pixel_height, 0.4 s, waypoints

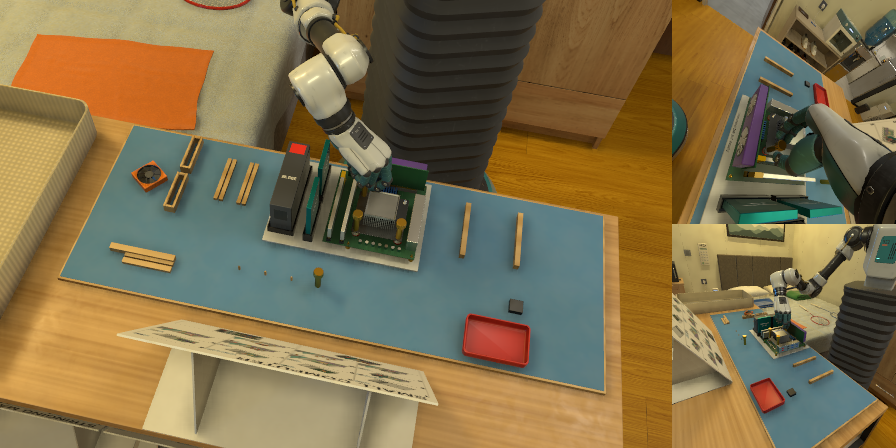R 103 1016 781, -1 100 0, 88 1 -48, 20, tips 15 30 124, 24 65 126, 6 64 125, -10 40 62, -21 39 56. Base. Camera 1113, 4 83 55, 100 -5 0

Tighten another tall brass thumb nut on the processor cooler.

R365177099500421498501t500500500i500500500m500500500r500500504l500500503 B500500500
